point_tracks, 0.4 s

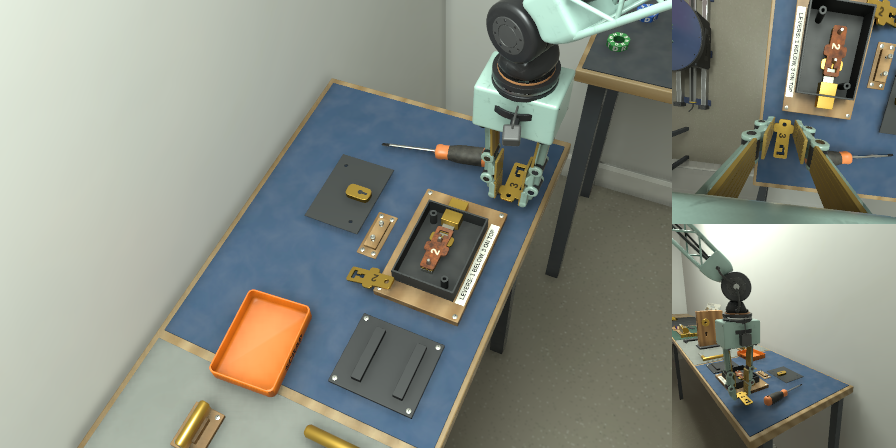R 287 -62 1148, 12 57 81, -88 -32 36, 38. Camera 990, -13 -56 -82
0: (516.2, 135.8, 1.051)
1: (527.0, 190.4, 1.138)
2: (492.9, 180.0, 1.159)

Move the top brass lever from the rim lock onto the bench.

0: (514.6, 147.1, 1.071)
1: (515.1, 195.9, 1.165)
2: (503.0, 192.1, 1.172)
